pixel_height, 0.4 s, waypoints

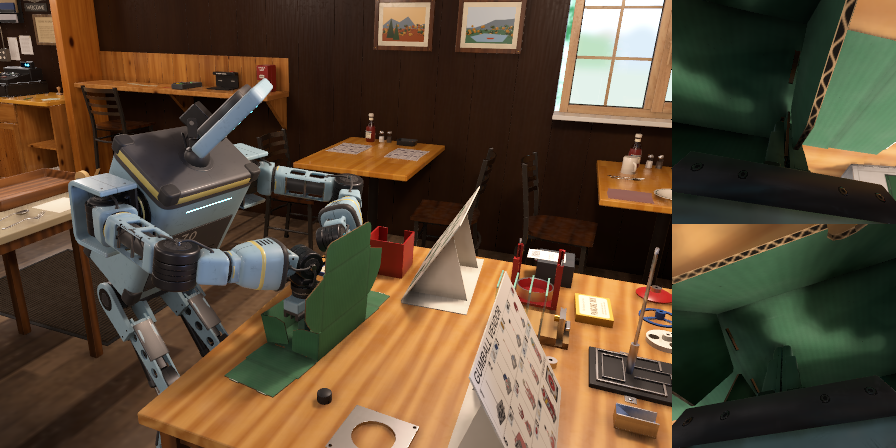R -70 744 1211, 0 100 0, 58 0 82, 0. L 53 736 1340, 27 94 -19, 56 0 83, 3. Base. Camera 759, 0 34 94, 100 -1 0

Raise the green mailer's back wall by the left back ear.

R304341000500500501505 L351314005501501502501 B500500500
